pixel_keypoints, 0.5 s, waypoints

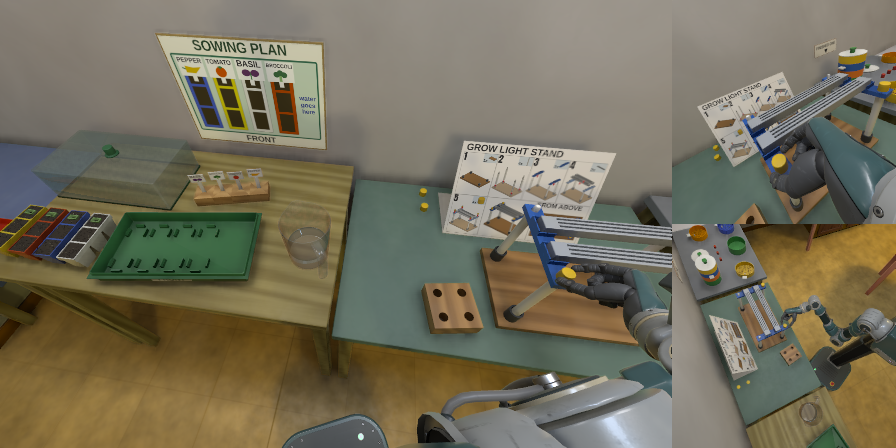R 445 97 536, -38 -10 92, 85 -42 31, 19, tips 15 23 125, 15 70 126, 6 43 74, -10 40 66, -21 39 59. Base. Head -15 52. Camera 737, 0 -61 -79

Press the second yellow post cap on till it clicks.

R833599475733575481743563478t500500500i500500500m500500500r500500500l500501499 B500500500
